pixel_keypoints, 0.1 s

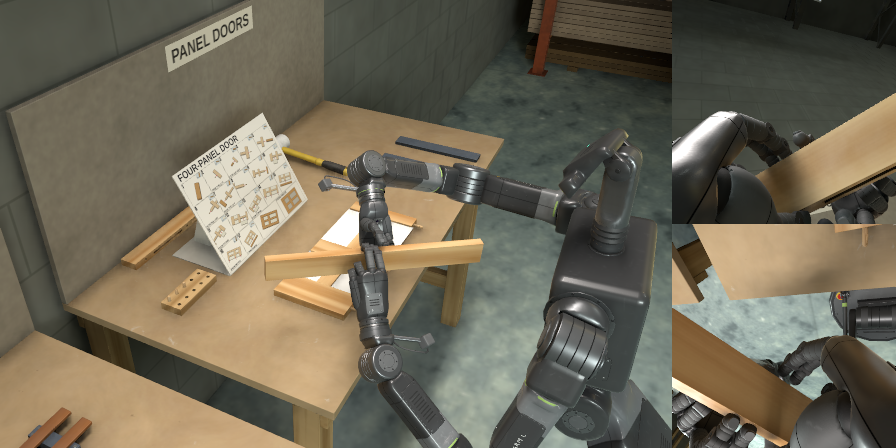R 91 70 1404, 21 55 -81, -4 83 56, 70, tips 15 4 124, 24 89 125, 6 89 125, -10 40 66, -22 39 60. L 67 77 1388, -18 -56 81, -1 82 57, 43, tips 16 -17 124, 24 -74 125, 7 -75 125, -10 -43 56, -22 -42 51. Base. Camera 1100, 1 -82 -57

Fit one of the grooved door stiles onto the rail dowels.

R528502499544521497540575500t500500500m500500500r499500500l500500500 L544608500530566497531539503t503467491i498516496m499517495r500500500l501501501 B500500500
